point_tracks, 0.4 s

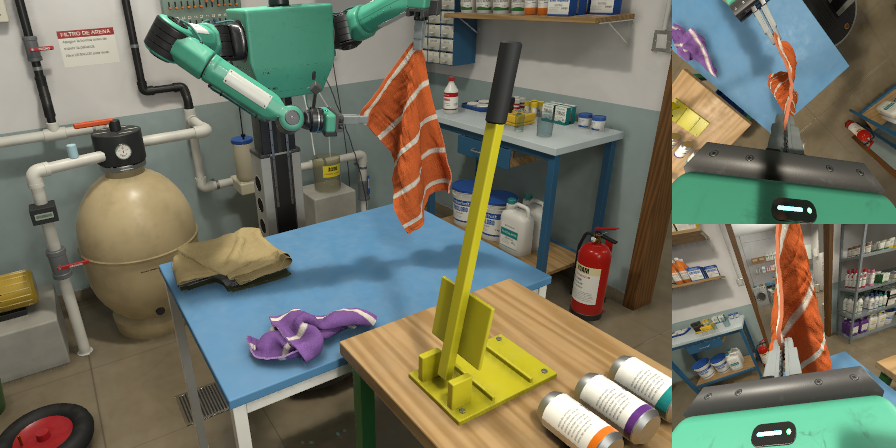R 76 -295 1506, 97 -6 25, 25 39 -88, 4. L 215 -467 1403, -4 89 45, 44 -39 81, 3. Base. Camera 1586, -5 -91 -41
0: (320.5, 118.5, 1.477)
1: (360.9, 117.0, 1.517)
2: (363.4, 118.9, 1.496)
10: (422.4, -5.6, 1.349)
11: (418.8, 43.7, 1.412)
12: (416.0, 44.7, 1.394)
base: (0.000, 0.000, 0.000)

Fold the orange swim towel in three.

0: (311.3, 107.8, 1.468)
1: (353.1, 114.7, 1.501)
2: (354.5, 116.3, 1.477)
10: (425.4, -1.4, 1.360)
11: (419.6, 47.3, 1.421)
12: (418.3, 48.2, 1.404)
